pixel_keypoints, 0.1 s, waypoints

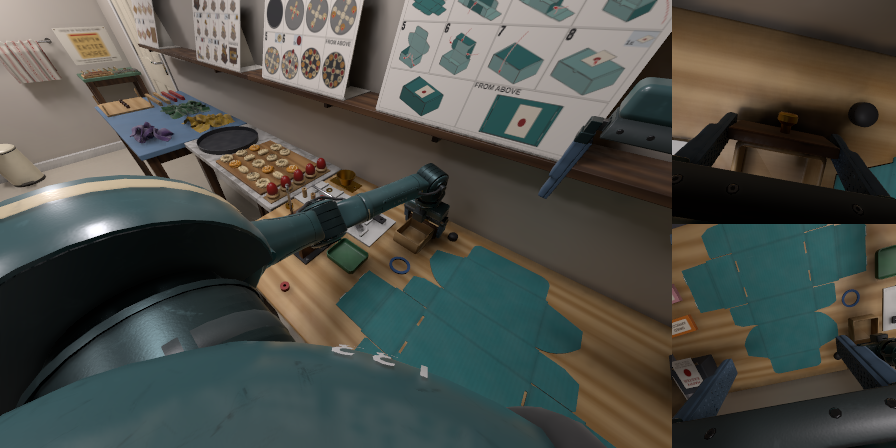R 321 -19 261, 0 71 70, -72 -48 49, 110. L 280 3 721, 22 54 81, 70 49 -52, 100. Base. Head 44 44. Camera 533, 0 -71 -70

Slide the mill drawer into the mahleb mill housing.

R882303500 L589465500602513504570488496 B500500500 E499499
